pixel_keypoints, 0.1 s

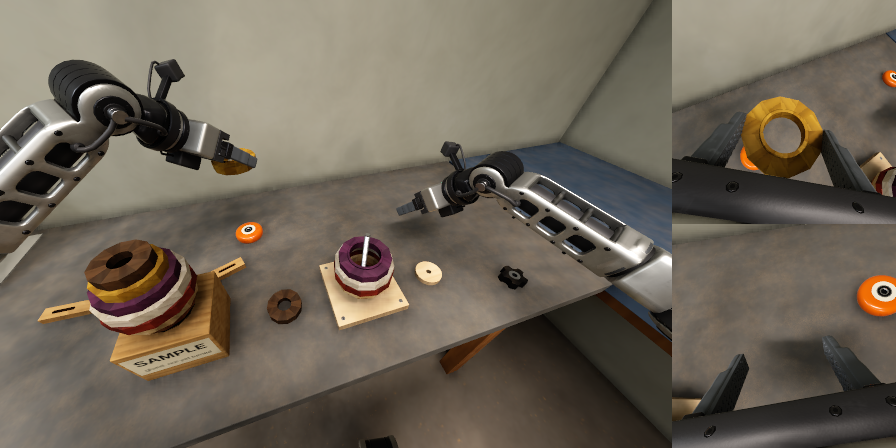R 200 -47 584, -30 17 94, 89 -31 34, 82. L -205 -132 462, 29 3 96, 92 27 -28, 80. Base. Head -6 43. Camera 461, 0 -73 -68

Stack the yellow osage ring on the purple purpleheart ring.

R613448509562477511593461507 L339359489415403495379391488 B500500500
